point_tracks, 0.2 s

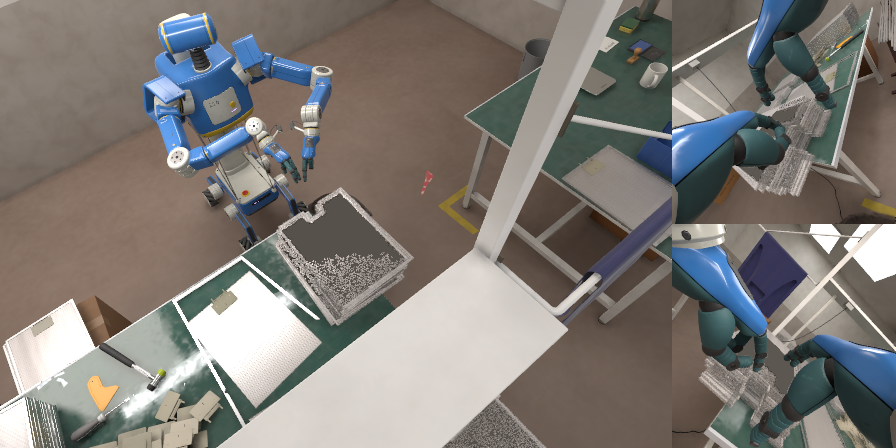R -177 -194 1658, 33 76 55, 52 34 -78, 96, tips 15 -12 123, 21 106 124, 4 106 125. L -105 -218 1717, 7 75 66, 6 -66 75, 0, tips 33 -78 95, 29 -110 122, 5 -40 63. Base. Camera 1470, -8 -55 -83
0: (277.7, 147.2, 1.591)
1: (283.8, 170.0, 1.703)
2: (296.7, 177.4, 1.613)
3: (0.015, -0.012, 0.123)
4: (0.021, 0.106, 0.124)
5: (0.004, 0.106, 0.125)
10: (305.9, 143.6, 1.638)
11: (309.4, 168.0, 1.725)
12: (308.9, 170.8, 1.710)
13: (0.033, -0.078, 0.095)
14: (0.029, -0.110, 0.122)
15: (0.005, -0.040, 0.063)
base: (0.000, 0.000, 0.000)

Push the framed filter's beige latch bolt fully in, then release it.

0: (277.6, 147.1, 1.591)
1: (283.7, 169.9, 1.703)
2: (296.6, 177.3, 1.612)
3: (0.015, -0.011, 0.124)
10: (305.7, 143.5, 1.638)
11: (309.3, 167.8, 1.724)
12: (308.8, 170.6, 1.709)
13: (0.033, -0.078, 0.094)
14: (0.028, -0.110, 0.122)
base: (0.000, 0.050, 0.001)
